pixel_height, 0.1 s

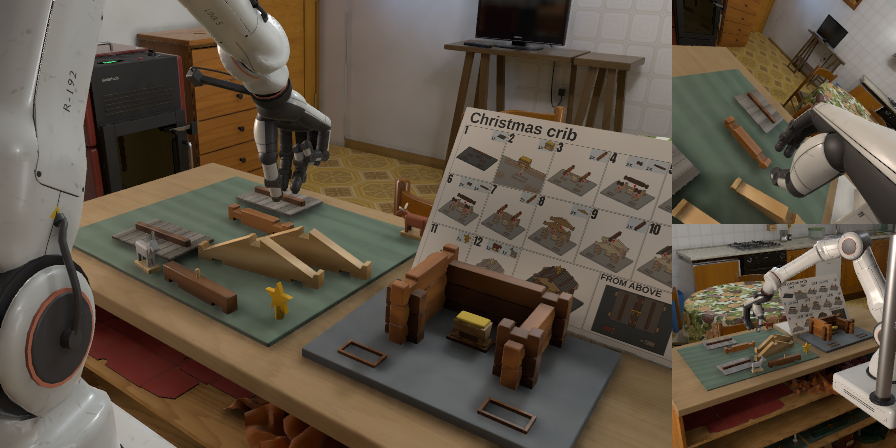R -90 384 1069, -1 100 -1, 37 1 93, 30, tips 21 41 176, 34 92 178, 9 92 178, -14 57 94, -30 55 85. Base. Camera 502, 0 39 92, 100 -1 0

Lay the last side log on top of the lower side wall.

R271187104501515500500t500501500i500500500m500500500r500500500l500500500 B500500500
